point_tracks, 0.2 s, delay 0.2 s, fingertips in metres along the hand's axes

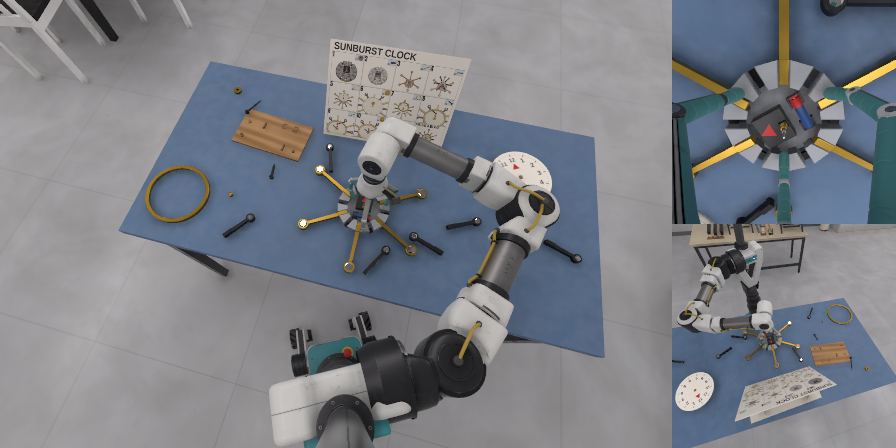R 100 -50 981, 1 37 93, -96 25 -9, 112, tips 0 -62 199, 54 31 199, -53 31 200. Base. Camera 1753, 0 -36 -93
0: (370.1, 189.7, 0.869)
1: (386.2, 202.2, 0.987)
2: (346.7, 212.4, 0.975)
3 thumb: (0.000, -0.062, 0.199)
4 index: (0.054, 0.031, 0.199)
5 middle: (-0.053, 0.031, 0.200)
base: (0.000, 0.000, 0.000)

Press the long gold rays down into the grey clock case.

0: (371.0, 186.5, 0.849)
1: (387.1, 199.6, 0.966)
2: (346.8, 209.8, 0.955)
3 thumb: (0.000, -0.062, 0.200)
5 middle: (-0.054, 0.031, 0.200)
